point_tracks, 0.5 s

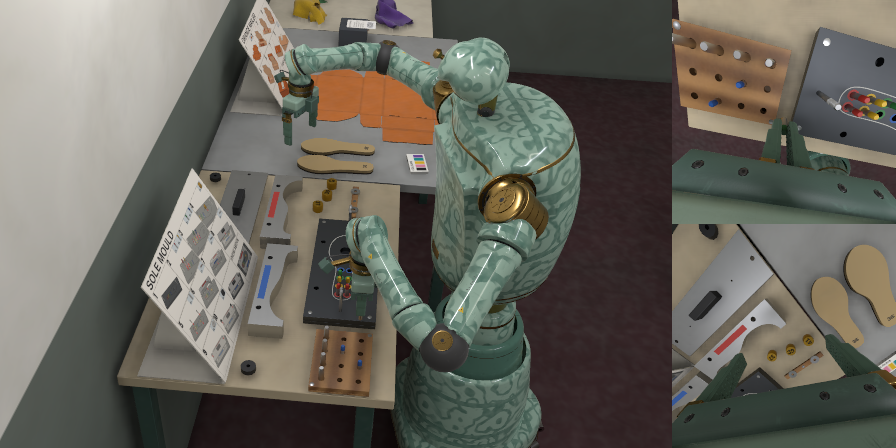R -98 -257 2078, -3 79 61, 53 -51 68, 110. L 56 189 1689, -4 80 60, 8 -60 80, 9. Base. Camera 1262, 4 -79 -61
0: (299.9, 91.4, 2.005)
1: (286.3, 140.4, 2.034)
2: (312.6, 120.5, 2.122)
10: (363.3, 266.3, 1.617)
11: (360.3, 302.6, 1.701)
12: (359.6, 311.3, 1.678)
base: (0.000, 0.000, 0.000)

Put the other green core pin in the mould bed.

0: (299.9, 91.3, 2.005)
1: (286.2, 140.3, 2.034)
2: (312.5, 120.5, 2.123)
10: (358.0, 227.1, 1.701)
11: (355.3, 264.5, 1.782)
12: (354.8, 270.0, 1.766)
